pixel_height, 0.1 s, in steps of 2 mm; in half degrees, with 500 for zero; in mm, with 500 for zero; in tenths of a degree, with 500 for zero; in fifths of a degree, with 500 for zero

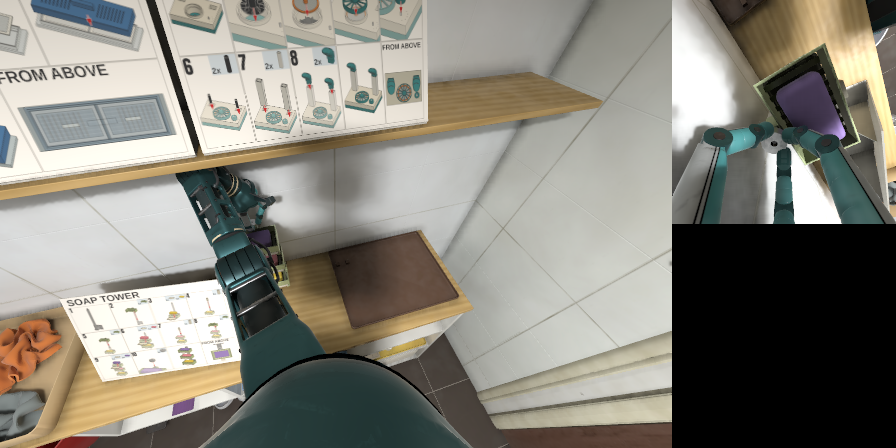R -263 561 491, 0 100 -1, -69 -1 -72, 17, tips 0 -22 151, 5 3 151, -20 11 152. Base. Head 1 49. Camera 1679, 0 75 66, 100 0 0

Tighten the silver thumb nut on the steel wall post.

R250222559501512500503t500528483i468481468m536479472 B500500500 E501500
